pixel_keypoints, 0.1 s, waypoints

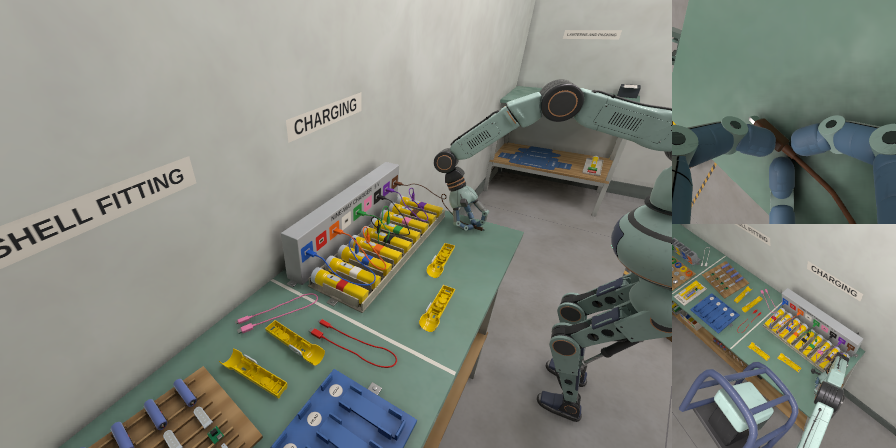R 480 10 1212, 44 89 14, -61 18 77, 14, tips 0 -15 133, 14 7 132, -14 6 132. Base. Camera 679, -4 -85 -53

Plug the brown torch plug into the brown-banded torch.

R624458502640504504634505498t500499500i495499500m505499500 B500500500
